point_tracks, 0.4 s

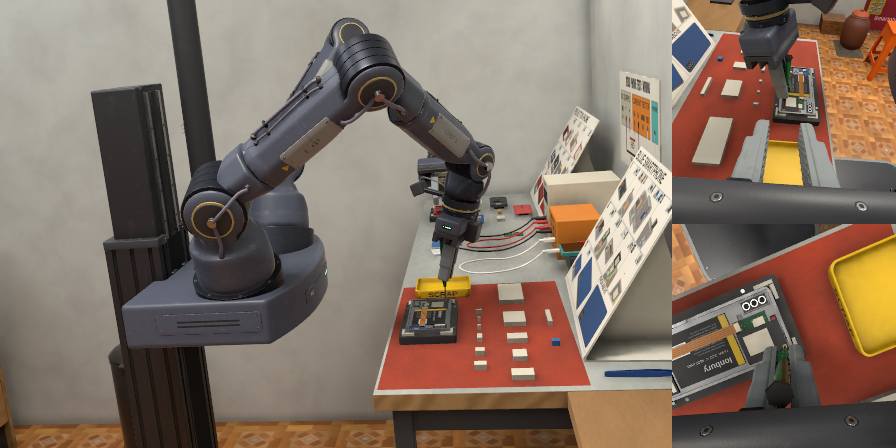R 207 92 1479, -14 93 34, 44 -24 86, 8. L 226 -55 1634, -10 62 -78, -98 7 17, 24. Base. Camera 1286, -10 -97 -22
0: (457.3, 212.0, 1.439)
1: (442.4, 273.9, 1.467)
2: (447.3, 269.5, 1.491)
10: (442.9, 164.0, 1.728)
11: (432.8, 197.2, 1.638)
12: (454.3, 195.7, 1.630)
base: (0.000, 0.000, 0.000)

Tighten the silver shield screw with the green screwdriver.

0: (449.3, 215.0, 1.424)
1: (439.0, 273.4, 1.474)
2: (448.0, 271.2, 1.482)
10: (442.8, 164.0, 1.727)
11: (432.8, 197.2, 1.638)
12: (454.2, 195.7, 1.630)
